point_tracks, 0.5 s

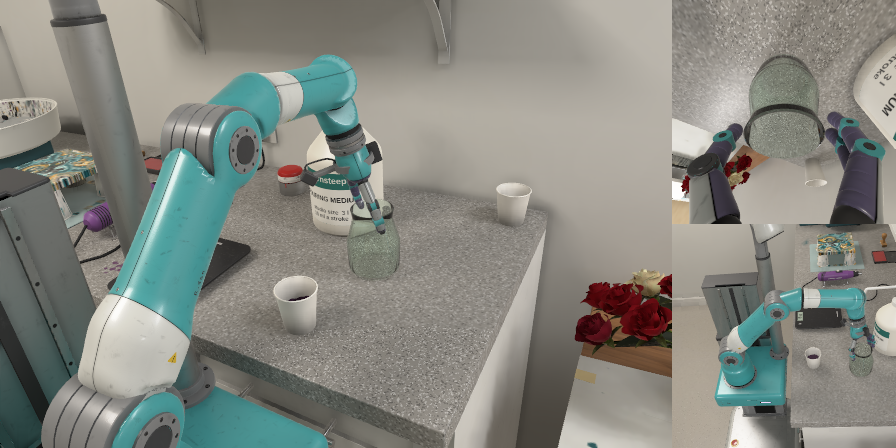R 61 -19 872, 32 81 49, -20 -45 87, 86, tips 0 -50 123, 10 50 123, -10 50 123. Camera 515, -7 -88 -47
0: (348.8, 149.2, 0.813)
1: (379.4, 225.7, 0.826)
2: (363.0, 199.0, 0.918)
3: (0.000, -0.050, 0.123)
4: (0.010, 0.050, 0.123)
5: (-0.010, 0.050, 0.123)

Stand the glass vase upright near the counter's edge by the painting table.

0: (350.0, 152.6, 0.816)
1: (379.1, 226.5, 0.835)
2: (365.2, 203.7, 0.913)
3: (0.000, -0.043, 0.123)
4: (0.010, 0.040, 0.123)
5: (-0.010, 0.040, 0.123)
